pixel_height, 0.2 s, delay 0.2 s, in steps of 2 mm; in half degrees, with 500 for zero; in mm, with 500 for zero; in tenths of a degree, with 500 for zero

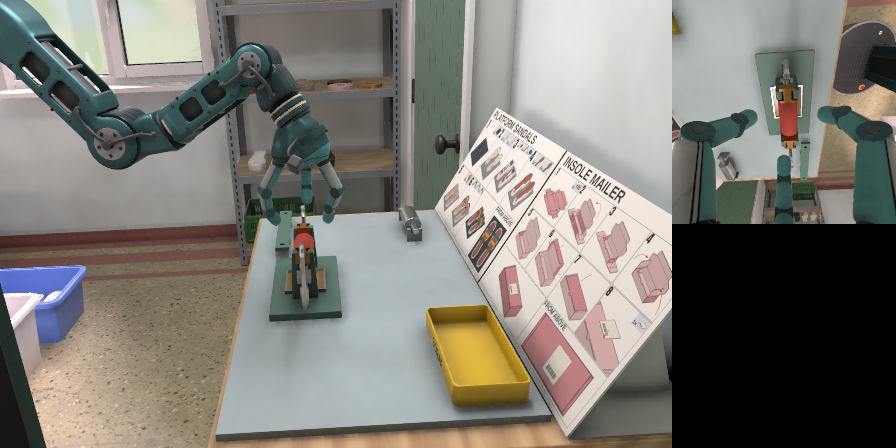R -65 333 918, -1 99 14, -85 -8 52, 77, tips 0 -44 153, 46 26 152, -38 22 153. Base. Camera 1413, -1 37 93, 100 4 0

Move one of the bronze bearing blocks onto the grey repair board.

R300230528503493499496t500500500i493496500m500500500 B500500500
